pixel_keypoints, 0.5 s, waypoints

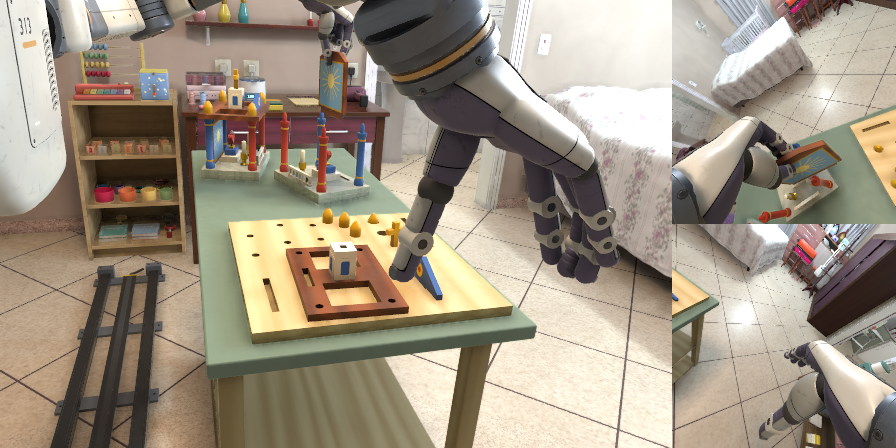R 101 23 360, -5 92 38, 96 -5 26, 96, tips 15 -12 123, 21 106 124, 4 106 125, -13 107 122, -28 104 102. L -3 -357 1148, -5 93 37, -87 14 -47, 4, tips 15 -34 125, 25 -52 126, 6 -54 126, -10 -41 59, -22 -40 54. Base. Camera 439, 5 -92 -38

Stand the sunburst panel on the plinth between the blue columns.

R679278499 L511148587504228586511228583t501491498i498505498m500503499r501500500l500500500 B500500500
